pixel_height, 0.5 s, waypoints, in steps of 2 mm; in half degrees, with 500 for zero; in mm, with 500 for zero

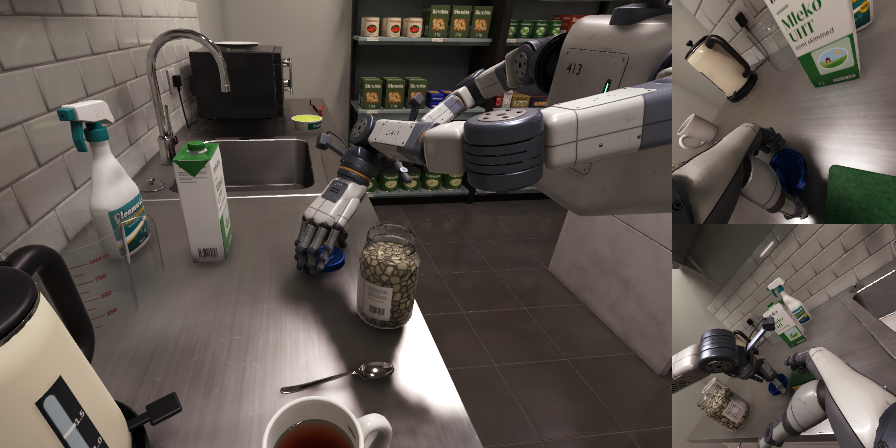R 88 278 708, -3 26 -97, -100 0 3, 96, tips 15 -12 123, 21 106 124, 4 106 125, -13 107 122, -28 104 102. L -17 369 571, 0 100 0, 68 0 73, 87, tips 15 4 125, 21 -97 125, 4 -98 125, -12 -99 122, -28 -98 105. Camera 1295, 1 48 88, 100 -1 0

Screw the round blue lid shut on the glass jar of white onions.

R377177509 L323252463500500500480t500489500i500512500m500513501r500512500l501506503
